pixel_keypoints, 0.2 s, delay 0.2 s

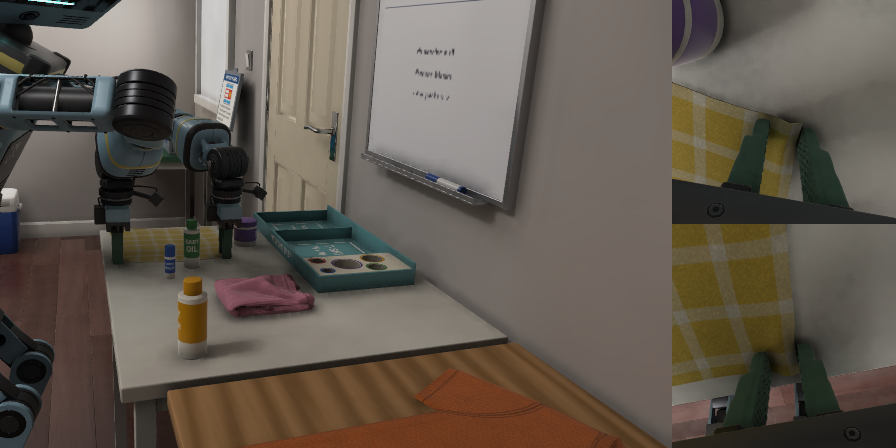R -475 70 1346, -8 95 29, 37 30 -88, 24. L -256 62 1428, -8 95 30, 37 30 -88, 25. Base. Camera 1248, 7 -96 -26

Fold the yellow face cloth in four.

R281468503282542500283551504 L390465504390544506387536501 B500500500
